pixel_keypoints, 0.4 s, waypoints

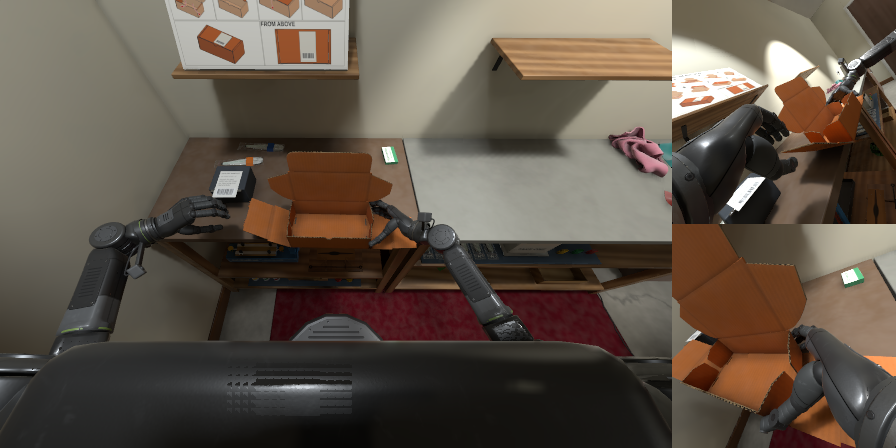R 100 -1 705, -88 27 38, -1 -83 56, 96, tips 14 -25 115, 22 121 114, 4 121 116, -12 116 116, -28 113 96. L -316 -8 617, 65 5 76, -59 66 47, 35, tips 15 -22 125, 21 -72 125, 4 -72 125, -12 -72 121, -28 -75 109. Base. Head 0 58. Camera 1411, 0 -52 -86

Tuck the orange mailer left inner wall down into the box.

R568482501532522501529476500t500499499i500499501m500500500r500500500l500501500 L341500557388510548394488539t500500500i500501500m500502499r500500500l500500500 B500500500 E498498
